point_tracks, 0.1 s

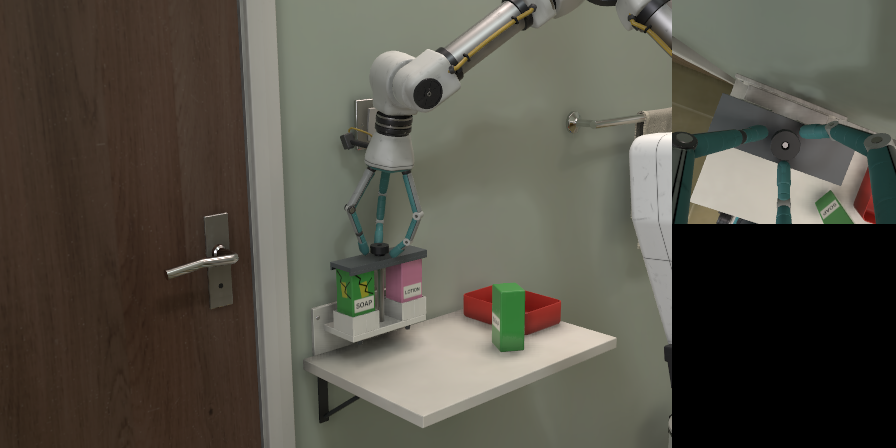R 74 38 1449, -9 93 37, 87 -11 48, 41, tips 0 -27 199, 23 13 199, -23 13 199. Camera 1351, -3 -97 -22
0: (386.1, 179.1, 1.405)
1: (363.2, 247.7, 1.434)
2: (393.2, 243.4, 1.463)
3: (0.000, -0.027, 0.199)
4: (0.023, 0.013, 0.199)
5: (-0.023, 0.013, 0.199)

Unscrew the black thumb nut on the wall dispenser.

0: (386.1, 179.0, 1.404)
1: (363.2, 247.6, 1.433)
2: (393.3, 243.2, 1.463)
3: (0.000, -0.026, 0.199)
4: (0.024, 0.013, 0.199)
